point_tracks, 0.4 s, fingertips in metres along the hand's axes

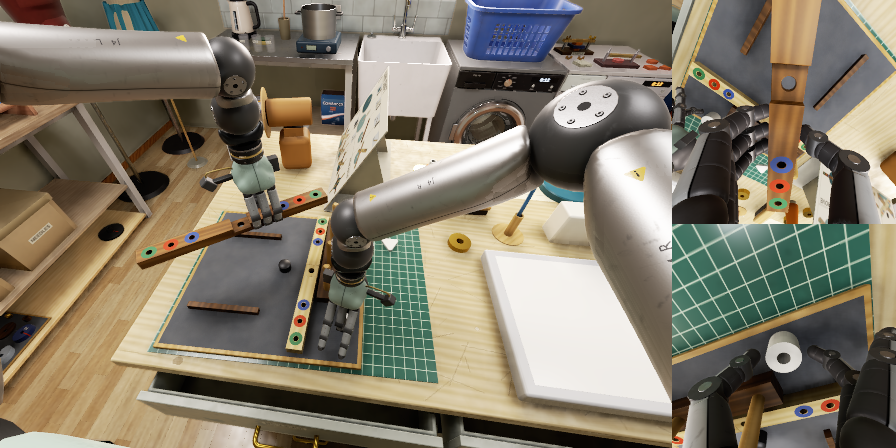R 28 203 677, 0 70 72, -38 67 -65, 54, tips 0 -37 145, 23 100 131, 0 35 147, -23 100 131. L -162 -25 645, 1 70 72, -46 -64 62, 29, tips 0 24 144, 23 -22 146, 0 -22 146, -23 -22 146. Base. Head 8 46. Camera 673, 0 -69 -72
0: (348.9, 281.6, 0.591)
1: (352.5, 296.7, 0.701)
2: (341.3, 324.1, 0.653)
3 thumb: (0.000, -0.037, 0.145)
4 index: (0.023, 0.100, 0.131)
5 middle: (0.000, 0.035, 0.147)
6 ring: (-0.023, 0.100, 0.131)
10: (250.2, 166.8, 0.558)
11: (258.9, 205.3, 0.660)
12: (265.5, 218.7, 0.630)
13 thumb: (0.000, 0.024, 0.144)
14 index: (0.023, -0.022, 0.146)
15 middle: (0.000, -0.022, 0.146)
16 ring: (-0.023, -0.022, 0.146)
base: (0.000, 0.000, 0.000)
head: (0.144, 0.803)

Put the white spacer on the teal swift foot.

0: (349.0, 281.7, 0.590)
1: (351.8, 298.5, 0.697)
2: (342.2, 322.2, 0.656)
3 thumb: (0.000, -0.033, 0.145)
4 index: (0.023, 0.103, 0.129)
5 middle: (0.000, 0.030, 0.147)
6 ring: (-0.023, 0.103, 0.129)
10: (250.3, 166.6, 0.558)
11: (259.8, 207.1, 0.655)
12: (264.4, 216.5, 0.634)
13 thumb: (0.000, -0.006, 0.130)
14 index: (0.023, -0.005, 0.140)
15 middle: (0.000, -0.006, 0.140)
16 ring: (-0.023, -0.006, 0.140)
